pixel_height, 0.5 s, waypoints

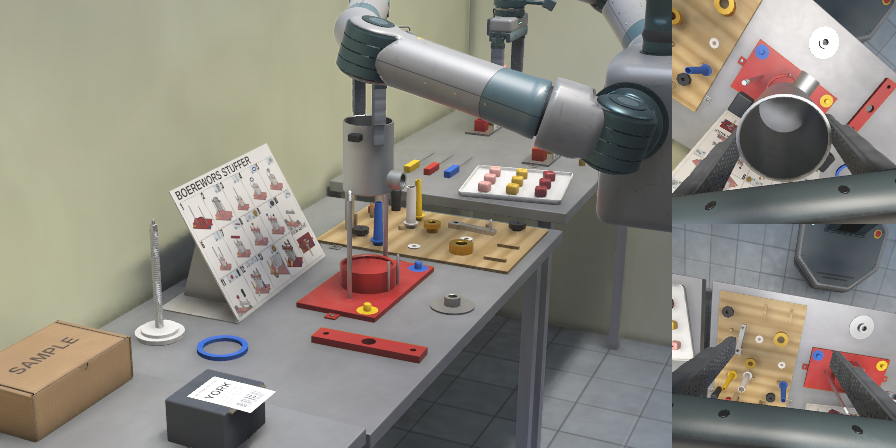R 370 499 2360, 0 100 0, -43 0 -90, 128. L 64 548 2190, 0 100 0, 30 0 -95, 104. Camera 884, 0 32 95, 100 0 0

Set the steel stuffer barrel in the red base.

R505091385500500500500 L368185222500500500490
